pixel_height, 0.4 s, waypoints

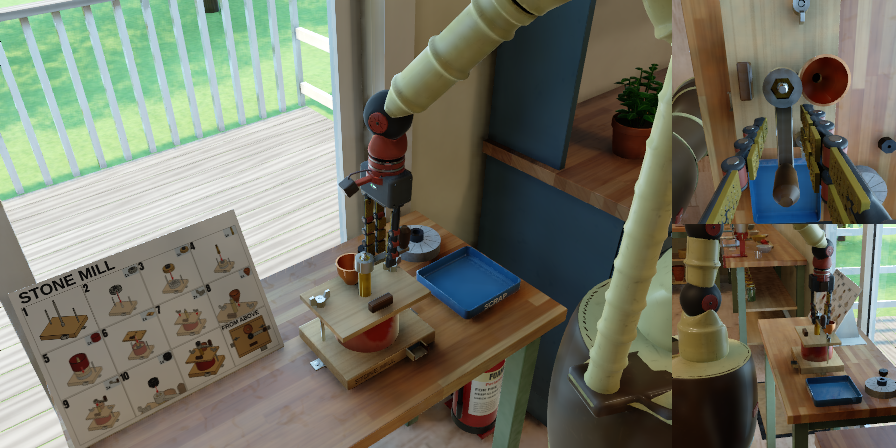R 55 684 903, -4 100 -2, -57 0 82, 36. Camera 892, -3 56 83, 100 5 0

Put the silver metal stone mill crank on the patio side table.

R382250209500500500472
